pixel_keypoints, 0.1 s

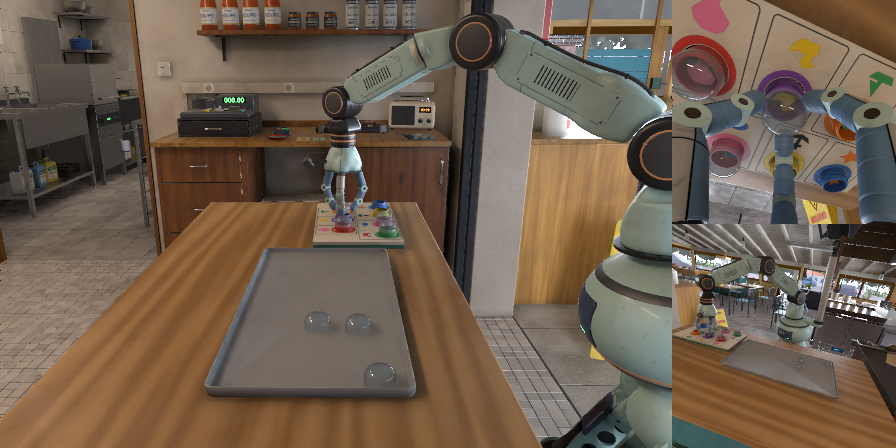R 17 -44 1271, 0 96 30, 14 -29 95, 35, tips 0 -26 146, 22 13 146, -22 13 146. Base. Camera 389, -1 -96 -30

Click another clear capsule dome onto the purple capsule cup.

R506404501505479507507473496t500505498i494496498m506496498 B500500500
